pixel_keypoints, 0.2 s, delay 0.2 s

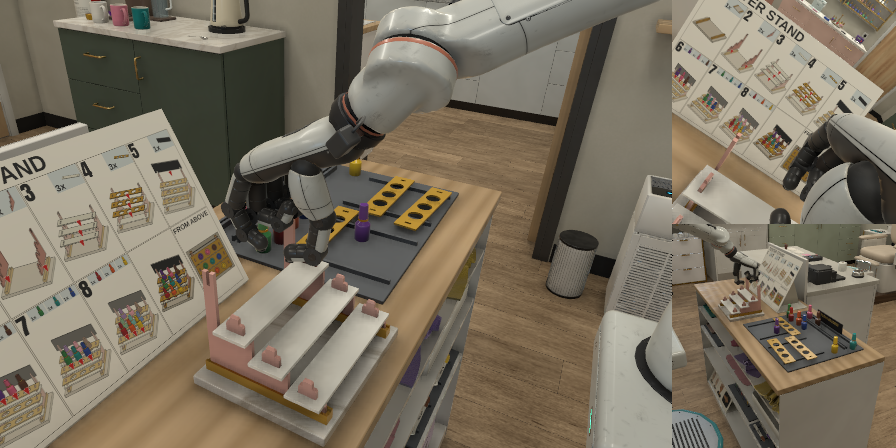R -74 40 659, -8 88 47, -88 -28 38, 11, tips 24 44 155, 25 91 156, 9 62 105, -14 57 93, -30 55 84. Base. Camera 509, 4 -87 -49

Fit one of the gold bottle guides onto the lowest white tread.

R471349567474482562460472564t500500499i500498499m500500501r500500501l500500501 B500500500
